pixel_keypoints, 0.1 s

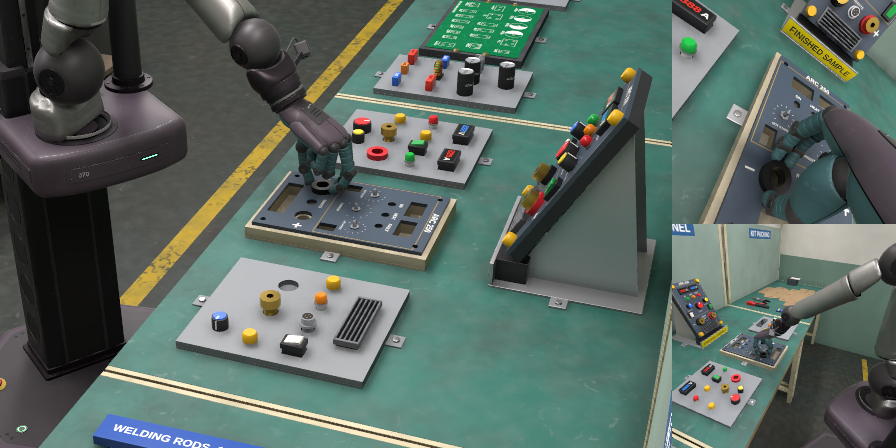R -17 -66 1730, -3 86 52, 90 25 -36, 30, tips 15 21 124, 24 65 126, 6 66 125, -10 42 59, -21 40 54. Base. Camera 870, 0 -86 -51

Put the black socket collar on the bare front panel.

R490331500472429501503441500t500499500i500501500m500501500r500500500l500500500
